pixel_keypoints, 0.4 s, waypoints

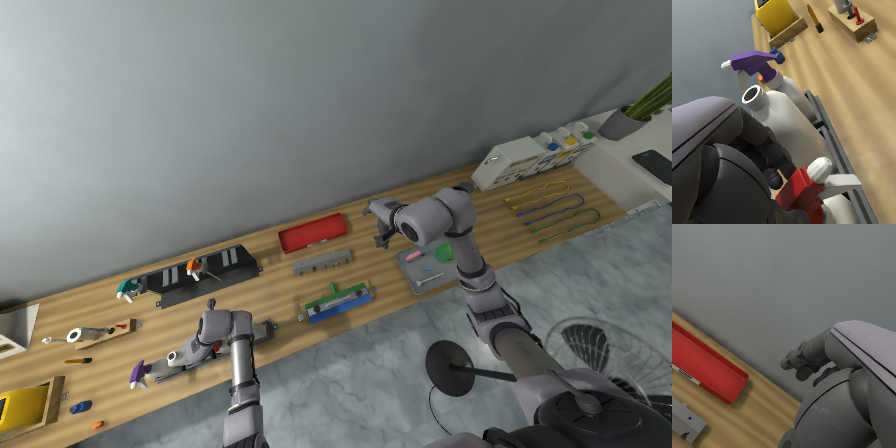R 114 10 639, 0 48 88, -35 -82 45, 96, tips 15 -12 123, 26 105 124, 5 106 125, -16 106 122, -40 102 103. L -432 405 770, 0 48 88, 87 -44 24, 25, tips 15 -26 125, 22 -65 126, 5 -67 126, -11 -40 66, -27 -38 59. Base. Camera 1040, 0 -48 -88

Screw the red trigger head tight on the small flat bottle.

R547469500548530500530480500 L357674518381670513372678518t500494500i499509499m500509499r500500500l500500500 B500500500
